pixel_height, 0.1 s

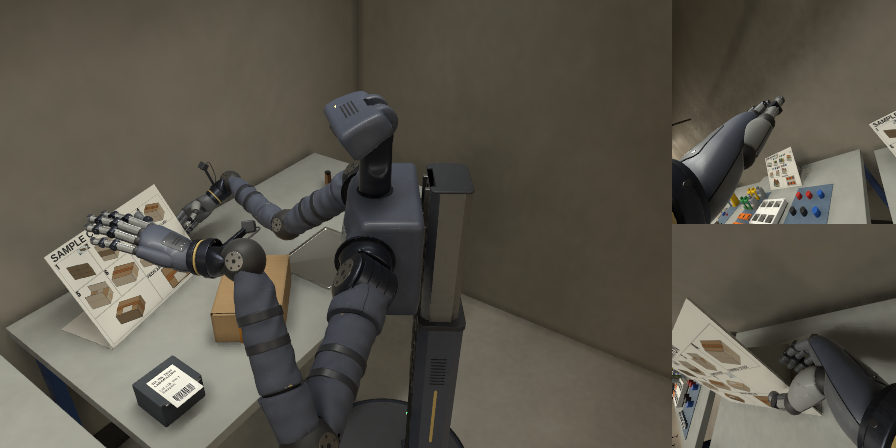R -517 962 1507, -29 23 -93, -79 49 37, 46, tips 15 16 124, 21 77 125, 4 78 125, -13 78 122, -27 80 109. L -363 583 797, -72 67 20, 65 74 -17, 29, tips 55 -104 74, 26 -143 97, 4 -153 102, -17 -145 97, -40 -123 85. Base. Camera 1088, -1 54 84, 100 2 0

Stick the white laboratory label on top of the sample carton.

R176231121500500500500t500500500i500500500m500499499r500500500l500500500 L136262505500500500499t500500500i500501500m500501501r499500501l500500500 B500500500
